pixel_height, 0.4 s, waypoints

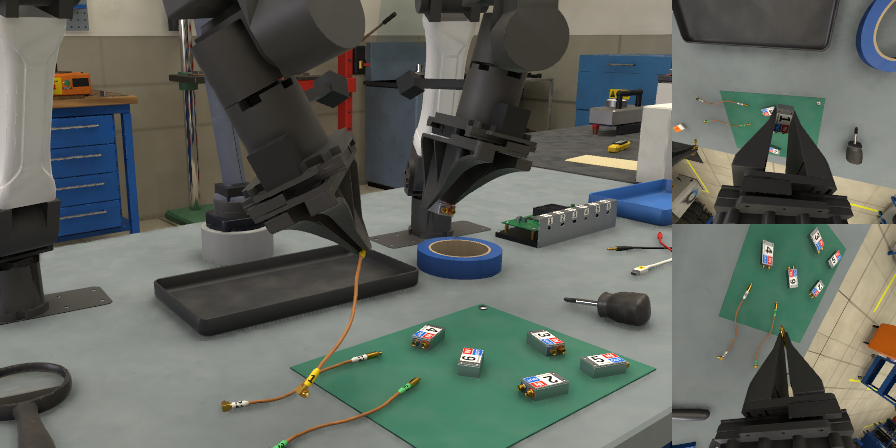R 19 162 562, 46 89 1, 87 -45 -19, 5. L 107 170 746, -24 97 -8, 88 25 40, 19. Camera 298, 0 25 97, 100 0 0

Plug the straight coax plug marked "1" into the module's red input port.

R363231140495479481495 L399194141491512516490
